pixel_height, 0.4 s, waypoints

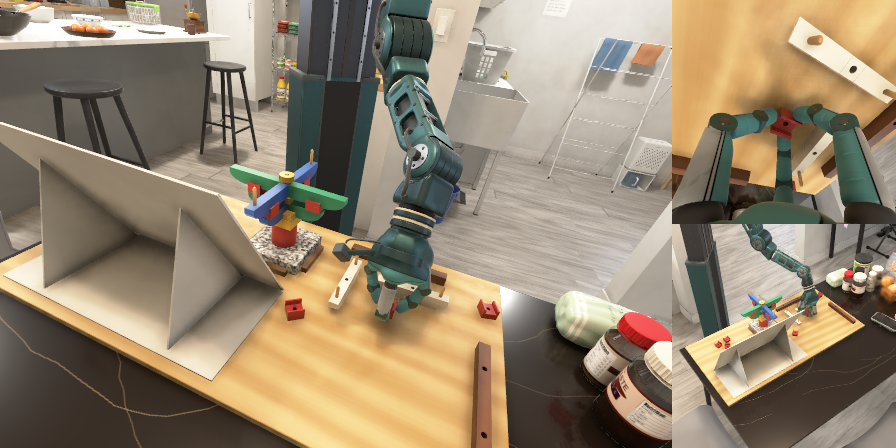R 136 403 395, 3 100 7, 41 -7 91, 25, tips 0 -18 150, 19 11 151, -19 11 152. Base. Camera 444, 6 54 84, 99 -12 0

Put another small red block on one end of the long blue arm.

R355260116499548500485t500506498i485492492m516493492 B500500500
